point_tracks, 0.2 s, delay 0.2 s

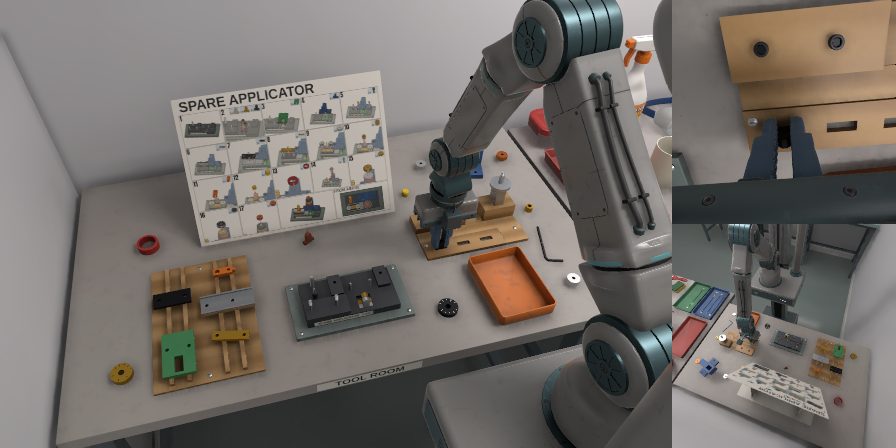R 211 33 1148, 2 69 72, 97 -18 15, 11. Base. Camera 1677, -2 -69 -72
0: (446.1, 196.5, 1.061)
1: (432.0, 240.9, 1.146)
2: (446.2, 238.0, 1.150)
base: (0.000, 0.000, 0.000)

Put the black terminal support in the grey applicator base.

0: (439.4, 184.9, 1.017)
1: (427.7, 231.4, 1.102)
2: (437.4, 229.5, 1.105)
